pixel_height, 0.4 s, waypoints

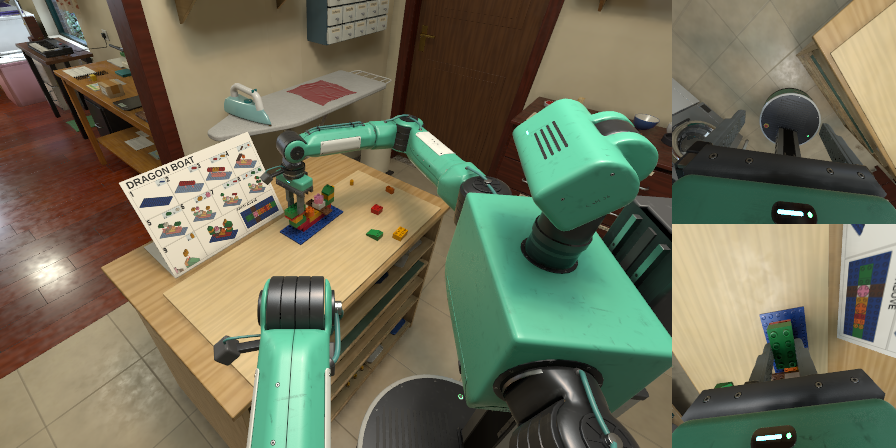R -108 672 869, 0 100 0, -78 1 63, 30. L -34 539 242, 0 100 0, 0 0 100, 110. Base. Camera 792, 2 65 76, 100 -3 0

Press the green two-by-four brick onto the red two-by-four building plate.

R296209106500500500490 L303390253
